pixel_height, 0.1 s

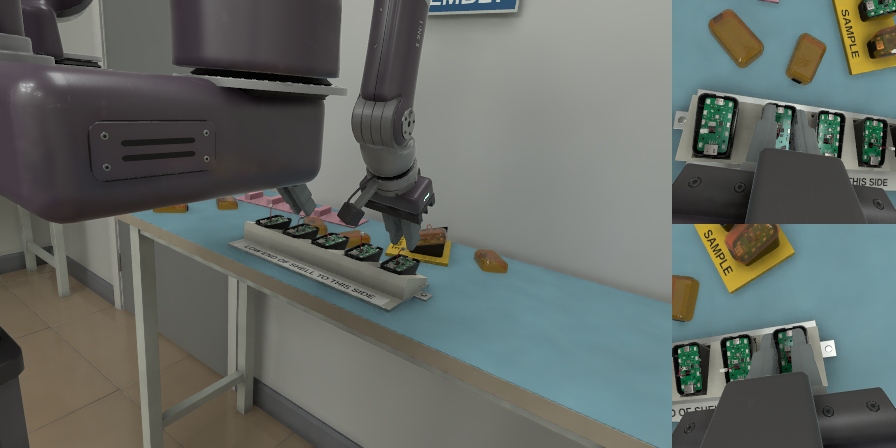R 128 216 660, 30 82 48, 80 6 -60, 18. L -45 215 794, 47 80 37, 76 -15 -64, 18. Base. Camera 302, 2 30 96, 100 -8 0

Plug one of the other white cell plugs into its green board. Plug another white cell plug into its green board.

R403238083517502484500 L301207084521496489500 B500500500
